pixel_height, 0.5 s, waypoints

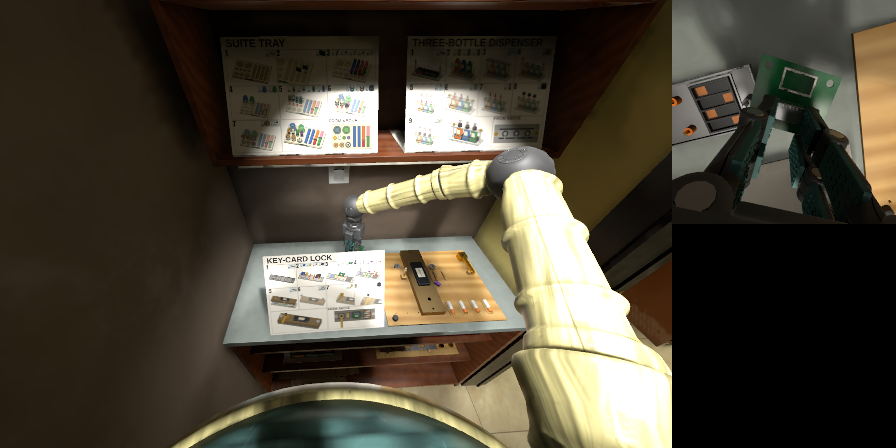R 72 727 679, 1 100 0, 88 0 -47, 23. Base. Camera 845, 0 65 76, 100 0 0

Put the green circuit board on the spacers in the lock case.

R315252109500445501491
